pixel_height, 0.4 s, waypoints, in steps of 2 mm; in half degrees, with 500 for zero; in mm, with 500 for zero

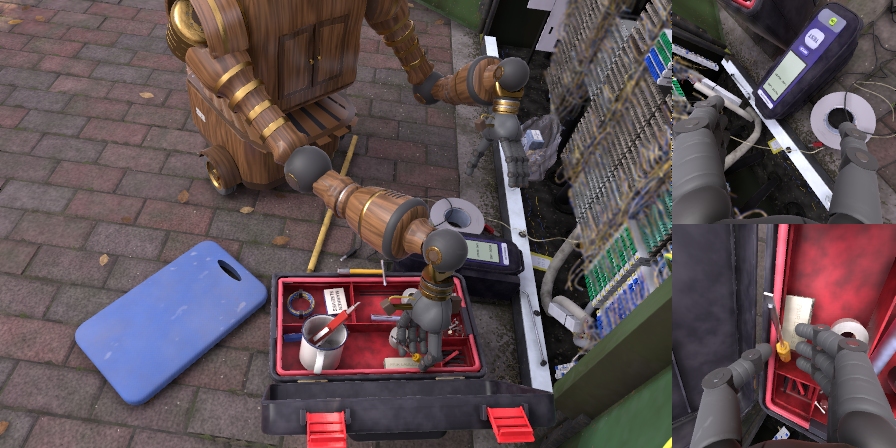R 227 885 416, -5 91 -41, -24 39 89, 26, tips 0 -23 144, 23 21 146, 0 21 147, -23 21 147. L 443 818 856, -4 81 -59, -50 49 71, 126, tips 0 76 145, 23 -74 147, 0 -74 147, -23 -74 147. Camera 1097, 6 77 64, 100 -8 0

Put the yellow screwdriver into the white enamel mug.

R417355106500500500497t500506500m500496500r500500500 L492175139500500500500
